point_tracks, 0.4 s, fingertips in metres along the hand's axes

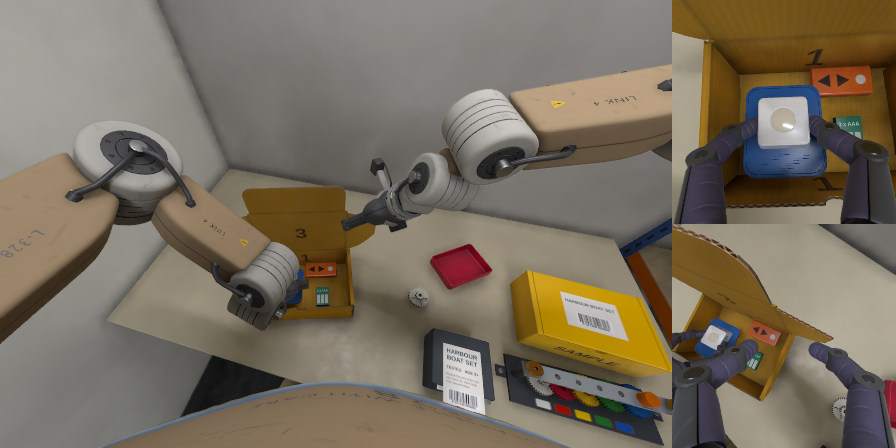R 56 -3 533, -33 21 92, 89 -24 38, 50, tips 0 -34 146, 0 33 146. L -128 148 623, -2 11 99, 100 -2 2, 45, tips 0 30 146, 0 -31 146. Base. Head 0 52. Camera 660, 0 -62 -79
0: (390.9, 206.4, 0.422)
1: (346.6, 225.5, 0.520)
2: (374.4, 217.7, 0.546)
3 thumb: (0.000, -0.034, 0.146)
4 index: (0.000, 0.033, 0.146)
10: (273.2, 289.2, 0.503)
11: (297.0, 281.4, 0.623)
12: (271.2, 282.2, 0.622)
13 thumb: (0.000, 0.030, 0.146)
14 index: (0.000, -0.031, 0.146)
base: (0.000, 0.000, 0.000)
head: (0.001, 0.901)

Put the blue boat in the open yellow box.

0: (390.6, 206.6, 0.422)
1: (346.3, 225.7, 0.520)
2: (374.3, 217.8, 0.546)
4 index: (0.000, 0.033, 0.147)
10: (275.8, 298.7, 0.540)
11: (295.2, 289.6, 0.659)
12: (276.3, 290.0, 0.658)
13 thumb: (0.000, 0.013, 0.141)
14 index: (0.000, -0.005, 0.138)
